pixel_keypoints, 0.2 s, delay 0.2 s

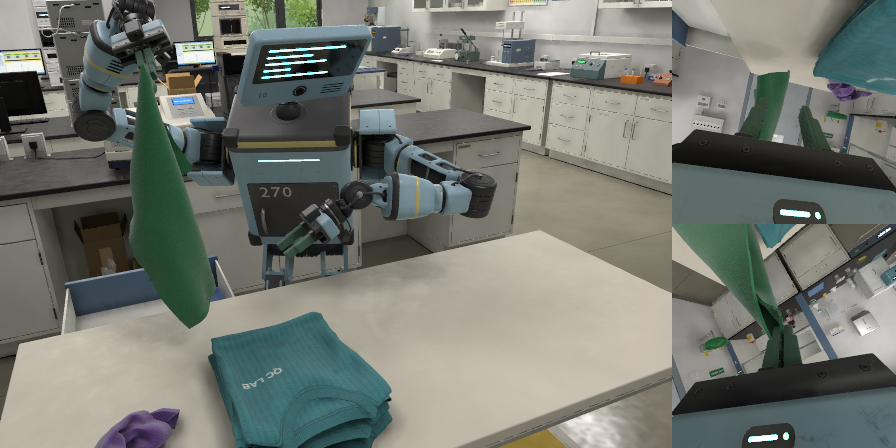R -375 -302 1064, 34 80 -50, 93 -36 5, 3. L -116 58 1241, -79 61 -11, 38 34 -86, 44. Base. Camera 1516, -3 -93 -37

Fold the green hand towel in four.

R304219500309276500318273500 L490489500 B500500500
